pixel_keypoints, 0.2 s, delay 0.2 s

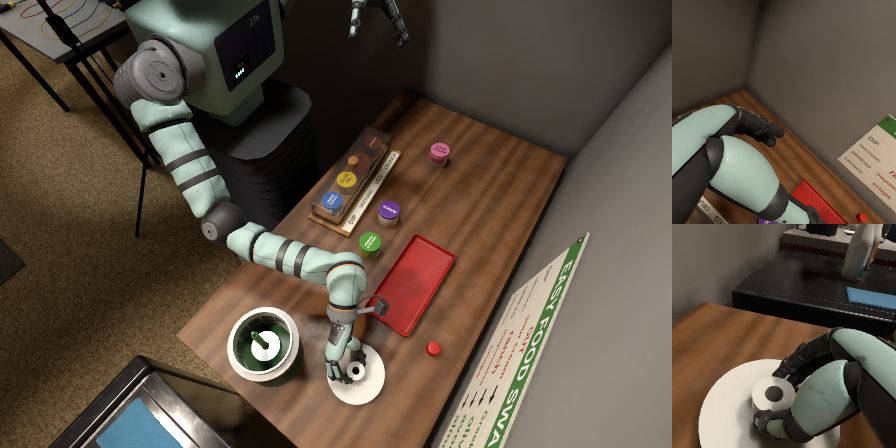R 39 297 694, 46 77 45, -70 62 -35, 28, tips 13 19 104, 18 60 105, 4 59 105. L 72 -310 564, 18 98 -1, -89 16 -43, 81, tips 13 10 103, 18 -89 104, 3 -89 105. Camera 778, -4 -52 -86

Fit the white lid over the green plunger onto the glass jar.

R488659481523704480512723486t502518495i499487496m500493498 L529127500
